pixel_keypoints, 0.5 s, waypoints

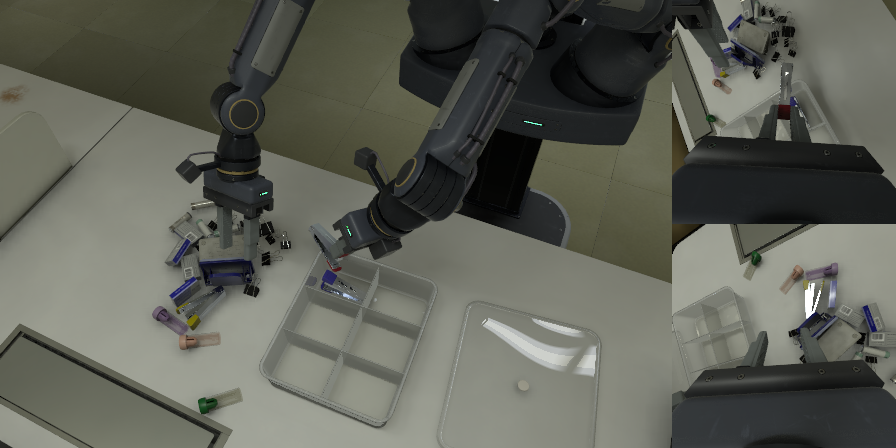R -158 36 928, -6 91 40, -77 -30 56, 47. L 13 38 903, -47 38 80, 79 -21 57, 17. Camera 1631, -4 -60 -80

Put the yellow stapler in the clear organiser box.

R394486506386592525366552520 L545488509526531513517551519
